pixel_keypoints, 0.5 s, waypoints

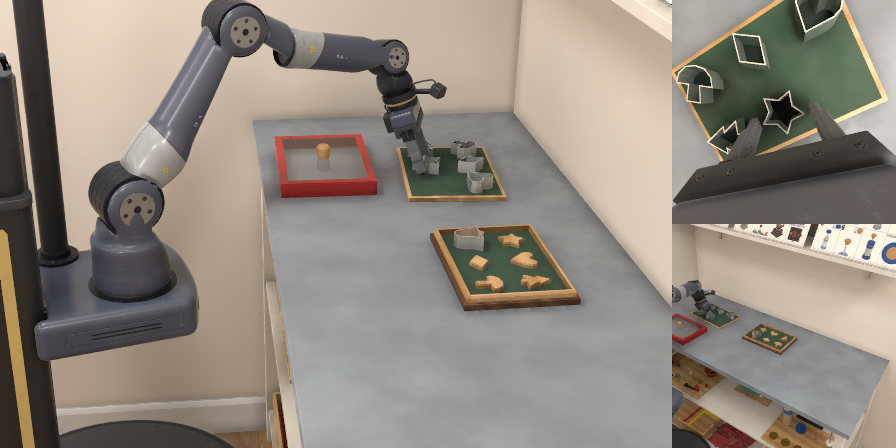R 174 -130 2233, 34 87 35, -16 42 -90, 70. Base. Camera 856, 1 -91 -42

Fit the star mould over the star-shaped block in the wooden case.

R566323500586394496583413504 B500500500
